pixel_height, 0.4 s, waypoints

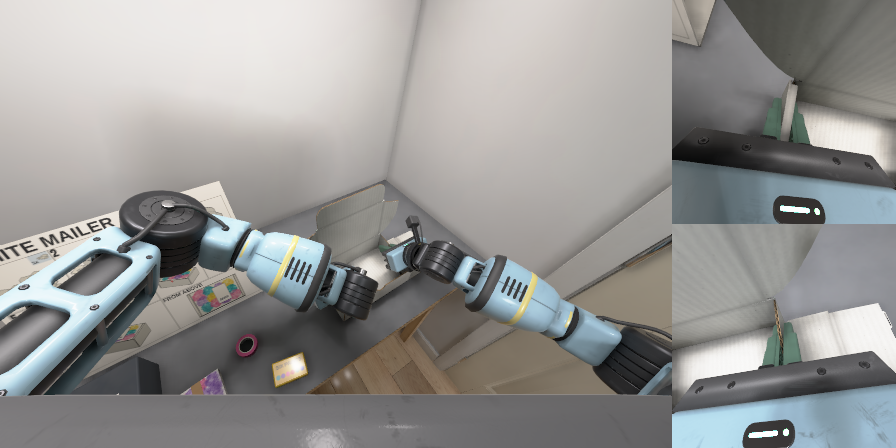R 144 536 402, -38 65 66, 87 0 50, 2. L -36 539 295, -33 77 55, 85 -1 53, 9. Base. Head 0 47. Camera 567, 0 73 68, 100 0 0

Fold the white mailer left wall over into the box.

R382248025500504500520 L322280027500499500491 B500500500
